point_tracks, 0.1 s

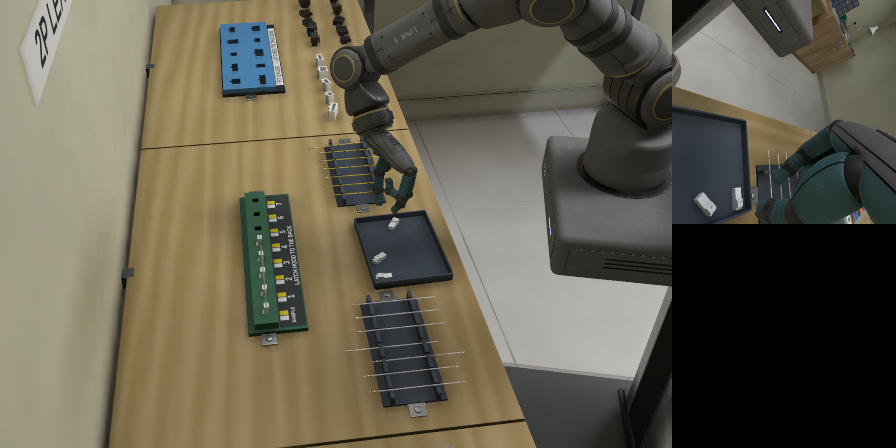R 82 -33 1204, -20 89 42, 76 41 -51, 9, tips 12 24 105, 13 54 105, 5 37 62. Base. Camera 1647, 0 -78 -63
0: (404.8, 130.7, 1.154)
1: (379.9, 198.3, 1.212)
2: (394.2, 205.5, 1.197)
3: (0.012, 0.024, 0.105)
4: (0.013, 0.054, 0.105)
5: (0.005, 0.037, 0.062)
base: (0.000, 0.000, 0.000)

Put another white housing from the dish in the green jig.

0: (404.1, 142.6, 1.168)
1: (379.3, 208.8, 1.225)
2: (393.5, 216.1, 1.211)
3: (0.013, 0.024, 0.105)
